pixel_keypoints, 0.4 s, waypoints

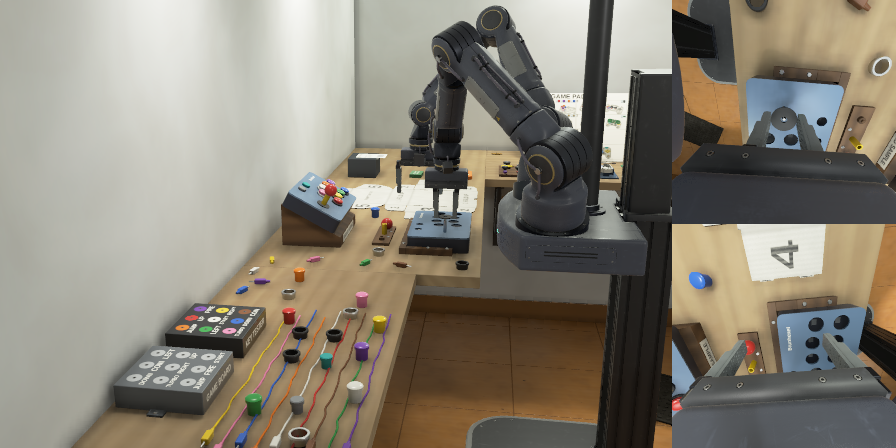R 246 -102 2225, 1 96 27, 98 4 -19, 110. L 294 -28 2034, 1 96 28, -98 -4 20, 37. Base. Camera 640, -2 -96 -28

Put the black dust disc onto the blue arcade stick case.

L609424502598488501616489502 B500500500
